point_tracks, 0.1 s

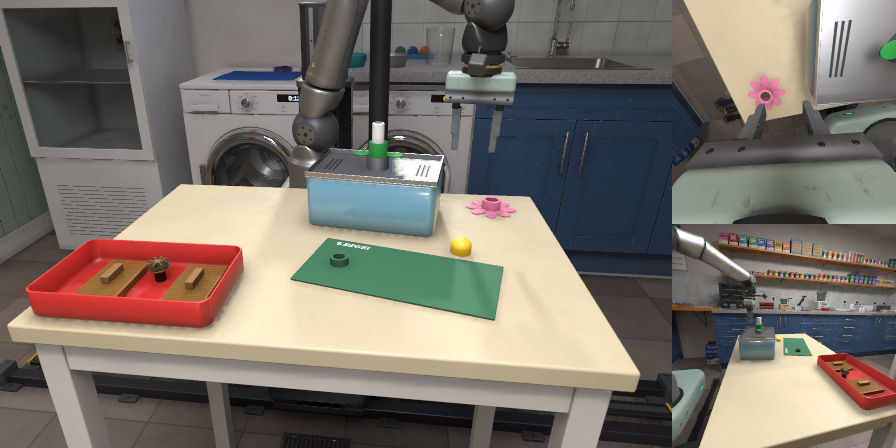R 244 -142 867, 1 91 41, -96 -10 25, 53. Camera 360, -1 -91 -41
0: (480.4, 72.4, 0.818)
1: (493.9, 144.0, 0.858)
2: (451.6, 141.4, 0.876)

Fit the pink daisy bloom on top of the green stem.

0: (496.5, 94.4, 0.836)
1: (509.3, 163.4, 0.877)
2: (467.5, 160.6, 0.895)
